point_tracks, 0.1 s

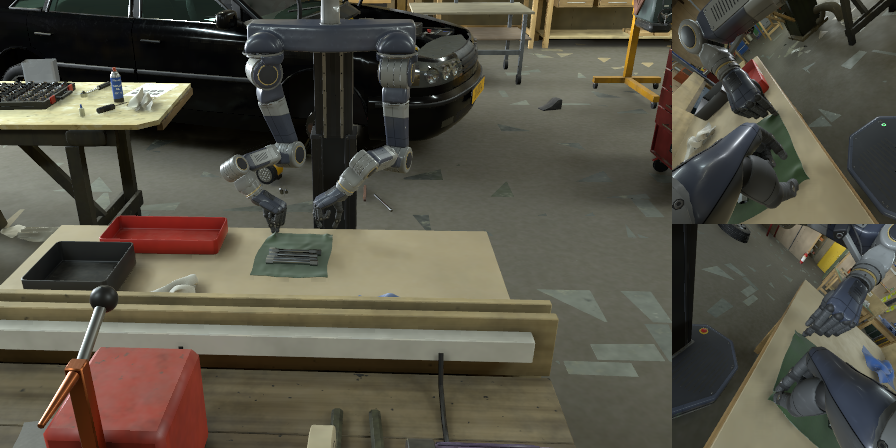R -191 17 2093, 1 90 43, 100 3 -8, 0, tips 15 40 125, 18 51 126, 6 45 62, -10 43 56, -22 41 51. L -28 1 2068, 1 90 43, 100 3 -8, 18, tips 15 -23 124, 15 -70 125, 7 -43 75, -10 -40 66, -21 -39 60. Base. Camera 1744, -1 -90 -43
0: (272.9, 193.4, 2.042)
1: (271.7, 228.2, 2.094)
2: (277.9, 228.4, 2.092)
3: (0.015, 0.040, 0.125)
4: (0.018, 0.051, 0.126)
5: (0.006, 0.045, 0.062)
6: (-0.010, 0.043, 0.056)
7: (-0.022, 0.041, 0.051)
10: (325.7, 187.9, 2.016)
11: (332.3, 223.5, 2.066)
12: (320.1, 223.1, 2.069)
13: (0.015, -0.023, 0.124)
14: (0.015, -0.070, 0.125)
15: (0.007, -0.043, 0.075)
16: (-0.010, -0.040, 0.066)
17: (-0.021, -0.039, 0.060)
base: (0.000, 0.000, 0.000)

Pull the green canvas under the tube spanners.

0: (272.9, 193.2, 2.042)
1: (271.6, 228.0, 2.094)
2: (277.9, 228.1, 2.093)
3: (0.018, 0.063, 0.115)
4: (0.021, 0.029, 0.115)
5: (0.006, 0.045, 0.063)
7: (-0.021, 0.041, 0.052)
10: (325.7, 188.2, 2.017)
11: (332.2, 223.8, 2.067)
12: (320.2, 223.4, 2.070)
13: (0.015, -0.024, 0.124)
17: (-0.021, -0.039, 0.059)
